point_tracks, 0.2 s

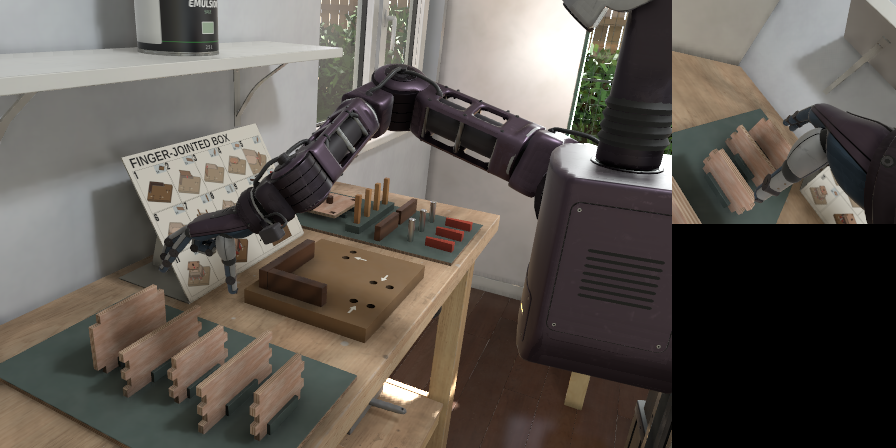R -191 72 777, -30 87 39, -94 -33 1, 81, tips 13 -11 103, 20 89 104, 5 90 105, -9 33 56, -18 33 51. Base. Camera 549, 5 -93 -37
0: (217.3, 198.3, 0.730)
1: (232.3, 286.5, 0.776)
2: (164.8, 262.5, 0.778)
3: (0.013, -0.011, 0.103)
4: (0.020, 0.089, 0.104)
5: (0.005, 0.090, 0.105)
6: (-0.009, 0.033, 0.056)
7: (-0.018, 0.033, 0.051)
base: (0.000, 0.000, 0.000)

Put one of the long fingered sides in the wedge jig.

0: (216.4, 199.1, 0.732)
1: (231.5, 287.4, 0.777)
2: (164.3, 263.4, 0.779)
3: (0.013, -0.009, 0.104)
4: (0.020, 0.087, 0.105)
5: (0.005, 0.088, 0.105)
7: (-0.018, 0.032, 0.051)
